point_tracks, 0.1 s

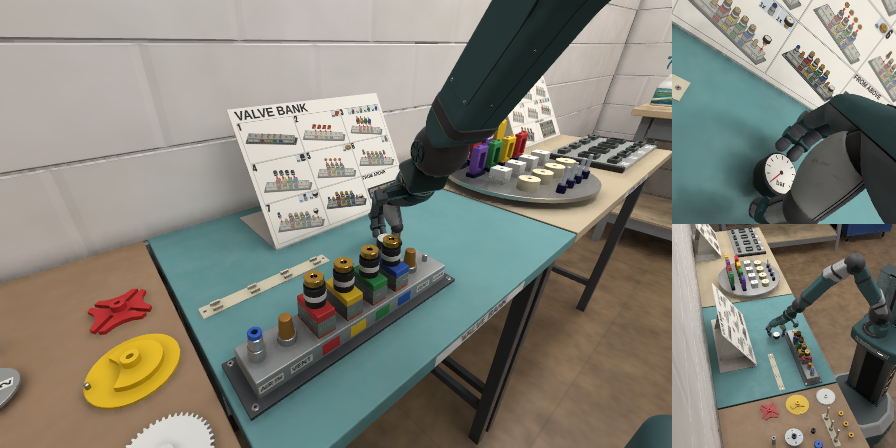R 99 30 627, 2 88 48, -31 -45 84, 52, tips 15 13 124, 21 80 125, 4 80 126. Base. Camera 360, -2 -88 -47
0: (388.4, 181.3, 0.569)
1: (393.1, 247.4, 0.596)
2: (377.0, 229.6, 0.657)
3: (0.015, 0.013, 0.124)
4: (0.021, 0.080, 0.125)
5: (0.004, 0.080, 0.126)
base: (0.000, 0.000, 0.000)

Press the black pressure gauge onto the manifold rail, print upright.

0: (388.5, 181.2, 0.570)
1: (392.0, 246.0, 0.600)
2: (378.0, 230.7, 0.653)
3: (0.015, 0.018, 0.125)
4: (0.021, 0.075, 0.125)
5: (0.004, 0.075, 0.126)
